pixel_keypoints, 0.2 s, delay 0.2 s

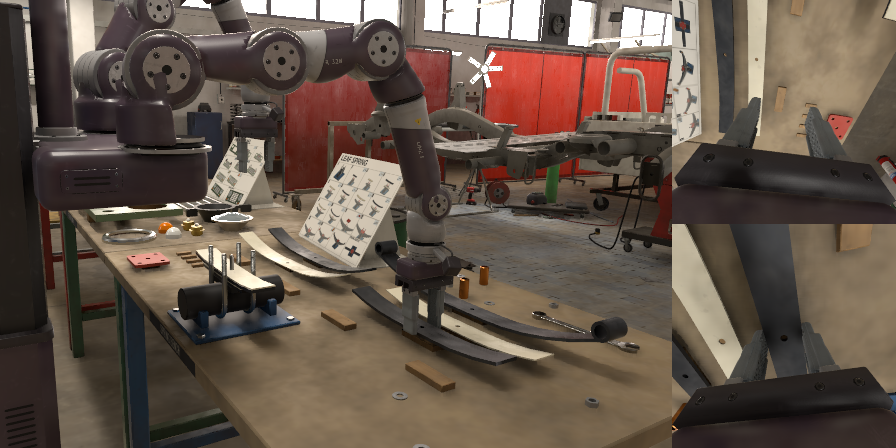R 157 180 1064, -1 98 20, -85 9 -51, 45. L -197 -140 1447, -2 98 20, -86 8 -51, 58. Base. Camera 425, 2 -98 -20

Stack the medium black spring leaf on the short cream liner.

R552494504561587501537593506 L418340500404415500433413500 B500500500
